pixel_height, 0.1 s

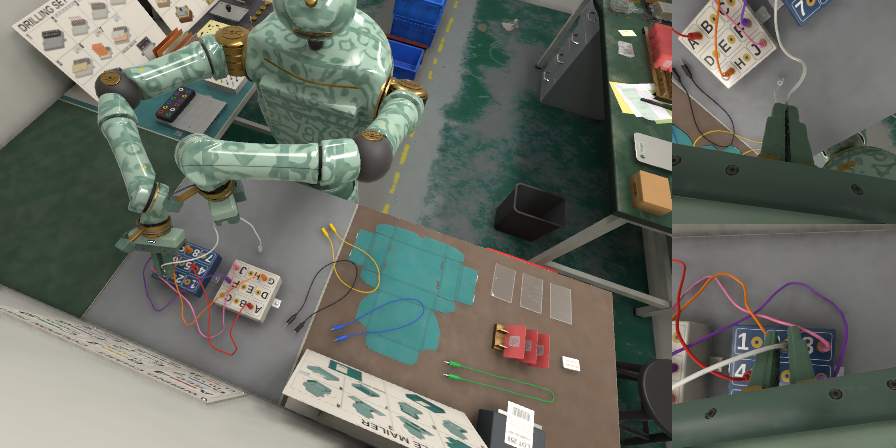R -387 781 248, -5 84 -54, -100 0 10, 10. L -198 635 332, 0 100 0, -32 0 95, 2. Base. Camera 875, 5 89 45, 100 -6 0

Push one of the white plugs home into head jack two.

R166272086500500500490 L232216240500500500498 B500500500
